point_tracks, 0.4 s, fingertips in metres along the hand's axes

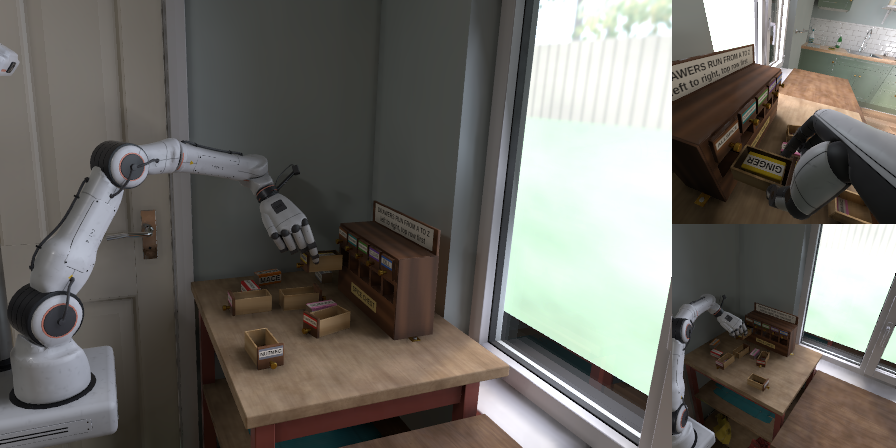R -72 85 1547, 39 84 38, 36 24 -90, 29, tips 22 32 176, 21 100 178, 9 64 89, -14 60 79, -31 59 73. Base. Camera 600, 3 -97 -25
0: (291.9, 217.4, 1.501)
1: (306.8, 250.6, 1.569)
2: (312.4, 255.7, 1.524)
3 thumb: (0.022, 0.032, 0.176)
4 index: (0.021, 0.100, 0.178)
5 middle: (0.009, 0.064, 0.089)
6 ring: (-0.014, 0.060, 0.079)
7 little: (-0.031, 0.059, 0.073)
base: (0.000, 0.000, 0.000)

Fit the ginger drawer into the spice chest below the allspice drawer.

0: (294.0, 216.8, 1.503)
1: (310.0, 250.3, 1.566)
2: (314.0, 253.9, 1.535)
3 thumb: (0.024, 0.059, 0.170)
4 index: (0.025, 0.075, 0.171)
6 ring: (-0.014, 0.061, 0.079)
7 little: (-0.030, 0.059, 0.073)
